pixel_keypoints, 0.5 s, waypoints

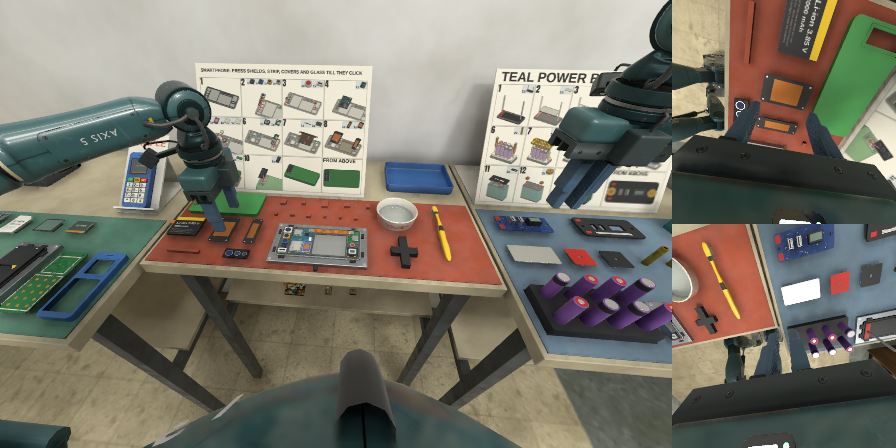R 339 -38 369, 0 74 68, 100 6 -6, 15. L -225 -22 514, 1 73 68, 6 -68 73, 65. Base. Camera 386, 0 -73 -68

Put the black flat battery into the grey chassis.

R792336501 L319407522357465518336504520 B500500500
